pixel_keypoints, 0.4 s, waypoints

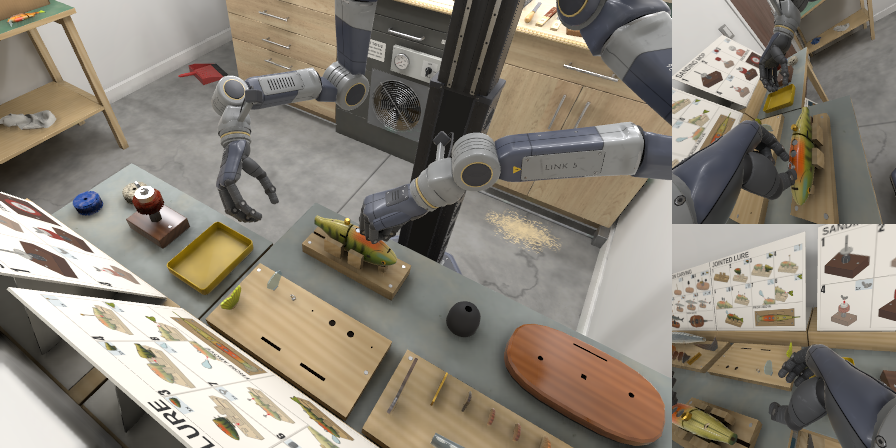R -143 -35 806, 61 76 24, -55 62 -56, 38, tips 15 20 124, 21 73 125, 4 73 125, -13 74 121, -28 76 110. L 79 21 771, -8 66 75, 100 10 2, 6, tips 17 -32 124, 16 -62 125, 7 -43 71, -10 -40 61, -22 -39 57. Base. Camera 1569, 2 -66 -75

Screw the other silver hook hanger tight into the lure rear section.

R386401500438459502417488498t500500500m500500500r500499500l500500500 L549430477549500484531505472t498508500i499492500m499500503r500500505l500500502 B500500500
